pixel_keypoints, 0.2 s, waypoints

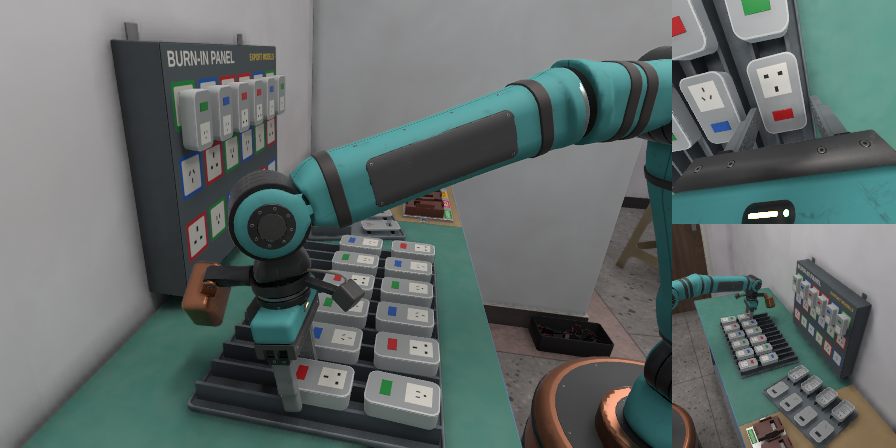R -45 196 529, 13 93 35, -19 37 -91, 69. Camera 437, 4 -92 -39

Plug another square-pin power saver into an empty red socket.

R448605501471700483457755521
